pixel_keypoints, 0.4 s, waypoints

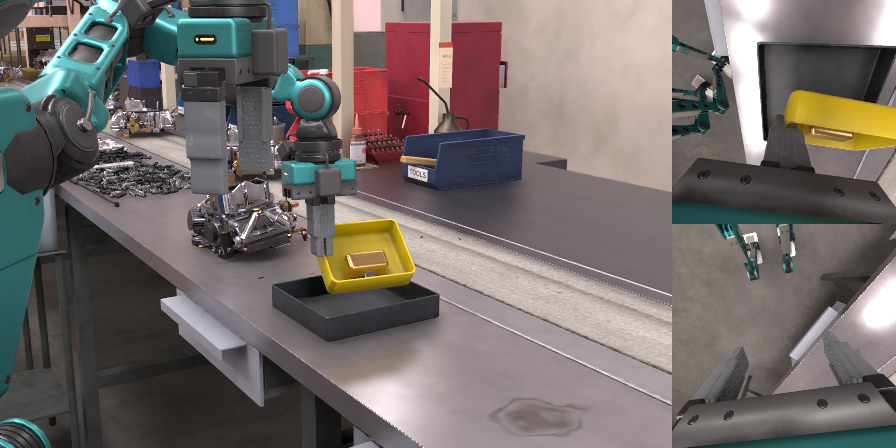R -86 -48 723, 1 97 24, 26 -24 94, 94. L -20 32 1214, 3 98 17, 93 -9 35, 2. Camera 437, -1 -97 -24

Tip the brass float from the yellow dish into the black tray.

R392197500 L469415523474530537463533539
